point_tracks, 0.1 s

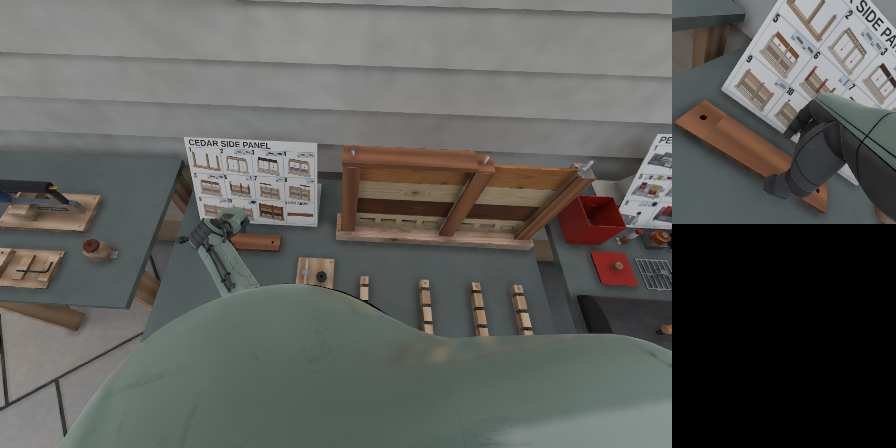R -333 36 1074, 0 50 87, 6 -86 50, 44, tips 19 12 149, 19 99 150, 8 52 90, -13 49 79. Base. Head -24 60. Camera 1688, 0 -50 -87
0: (223.7, 214.9, 0.970)
1: (232.4, 242.6, 1.058)
2: (236.5, 225.4, 1.090)
3: (0.019, 0.012, 0.149)
4: (0.019, 0.099, 0.150)
5: (0.008, 0.052, 0.090)
6: (-0.013, 0.049, 0.079)
base: (0.000, 0.000, 0.000)
head: (-0.414, 1.045)

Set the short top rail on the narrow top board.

0: (224.6, 216.0, 0.976)
1: (233.1, 243.4, 1.063)
2: (237.2, 226.2, 1.096)
4: (0.019, 0.100, 0.150)
5: (0.008, 0.053, 0.089)
6: (-0.013, 0.049, 0.080)
